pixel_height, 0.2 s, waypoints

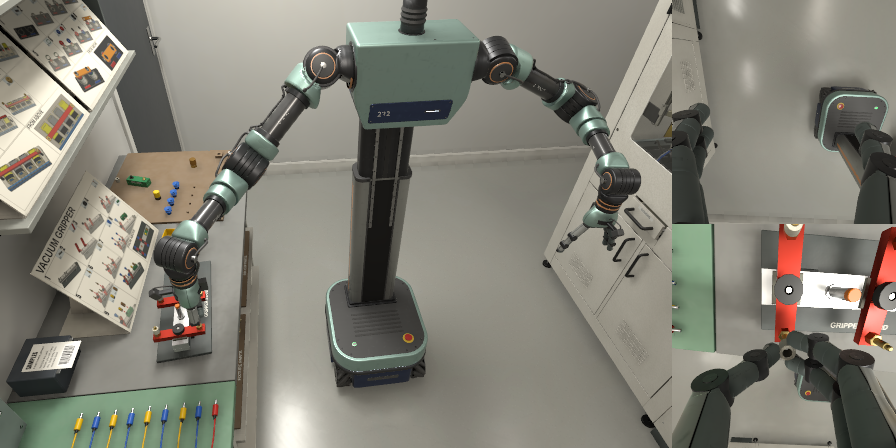R -343 917 678, -3 100 5, -32 -6 95, 3, tips 0 -11 145, 12 11 147, -12 8 146. L 740 908 931, 0 100 0, -99 0 -13, 126, tips 0 75 145, 12 -74 147, -12 -74 147. Base. Camera 1046, 1 66 75, 100 -1 0

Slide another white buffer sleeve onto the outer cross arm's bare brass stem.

R195316126501500499497t500508496i500493497m500495498 L584245138 B500500501
